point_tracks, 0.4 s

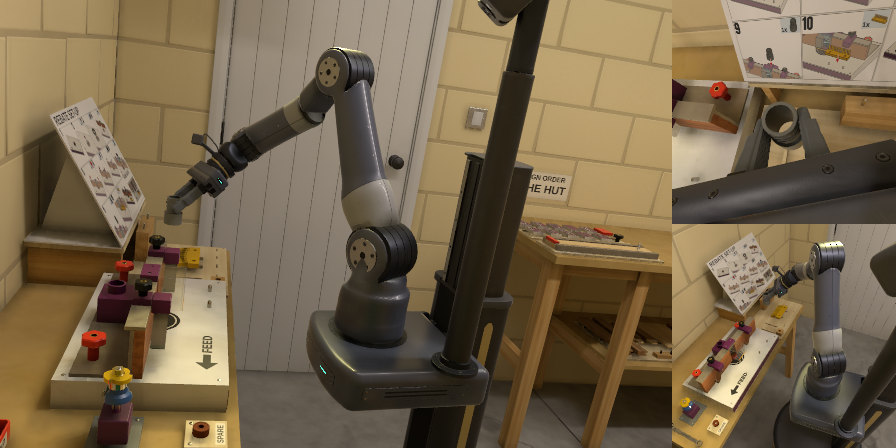R -370 -44 1383, -72 65 -24, -54 -29 79, 31. Base. Camera 542, 15 -95 -26
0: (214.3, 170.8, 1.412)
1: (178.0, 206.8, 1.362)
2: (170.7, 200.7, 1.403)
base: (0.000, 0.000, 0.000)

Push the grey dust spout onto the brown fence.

0: (205.9, 167.7, 1.311)
1: (163.9, 204.3, 1.273)
2: (161.0, 201.8, 1.289)
